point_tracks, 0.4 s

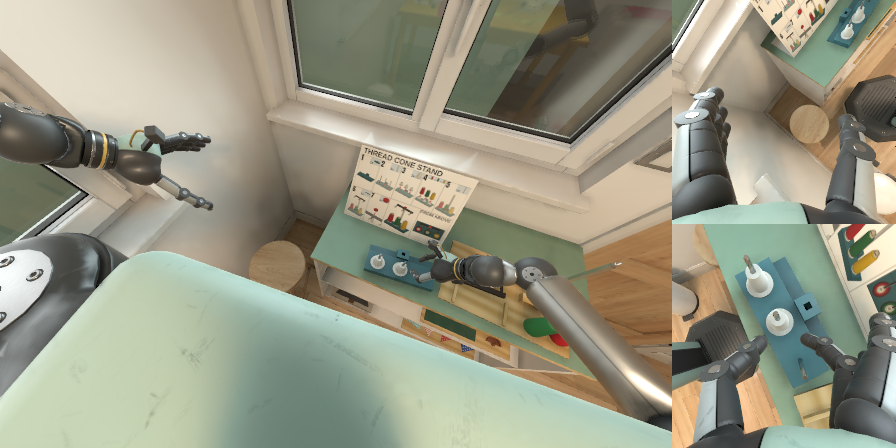R 274 139 745, -39 12 91, 68 -63 37, 38, tips 0 -29 145, 23 94 136, 0 27 147, -23 95 136. L -301 -114 502, 52 3 85, 20 97 -16, 126, tips 0 76 145, 23 -74 147, 0 -74 147, -23 -74 147. Base. Camera 837, 0 -51 -86
0: (448.2, 267.2, 0.635)
1: (412.7, 271.1, 0.734)
2: (422.2, 258.9, 0.755)
3: (0.000, -0.029, 0.145)
4: (0.023, 0.094, 0.136)
5: (0.000, 0.027, 0.147)
6: (-0.023, 0.095, 0.136)
10: (131.2, 157.1, 0.399)
11: (204.3, 203.2, 0.490)
12: (197.2, 142.4, 0.513)
13: (0.000, 0.076, 0.145)
14: (0.023, -0.074, 0.147)
15: (0.000, -0.074, 0.147)
16: (-0.023, -0.074, 0.147)
base: (0.000, 0.000, 0.000)

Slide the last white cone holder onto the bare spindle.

0: (461.3, 274.7, 0.609)
1: (423.6, 270.3, 0.717)
2: (437.2, 261.3, 0.732)
4: (0.023, 0.102, 0.130)
6: (-0.023, 0.102, 0.129)
10: (131.3, 157.1, 0.400)
11: (204.4, 203.1, 0.491)
12: (197.2, 142.4, 0.513)
